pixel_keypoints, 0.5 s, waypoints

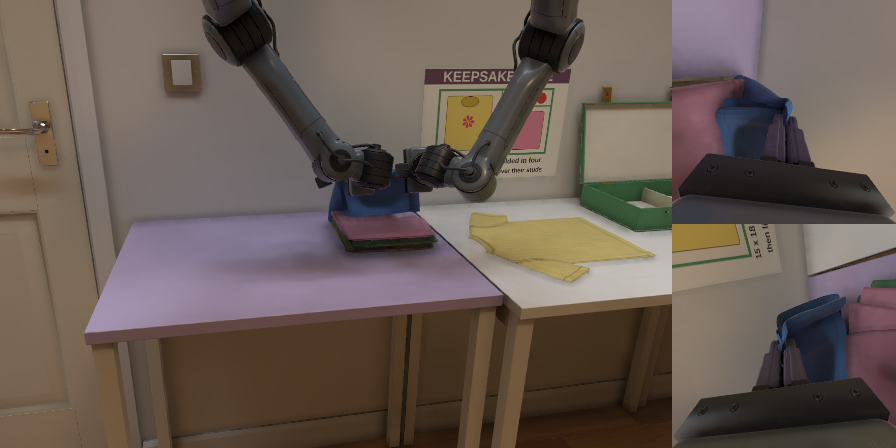R 159 -119 1255, -19 -4 98, 4 100 4, 8. L 33 -112 1230, -18 -4 98, -5 -100 -5, 7. Base. Camera 455, 1 -94 -33

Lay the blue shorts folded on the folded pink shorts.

R587426489569422490570437490 L528430490515427491516440490 B500500500
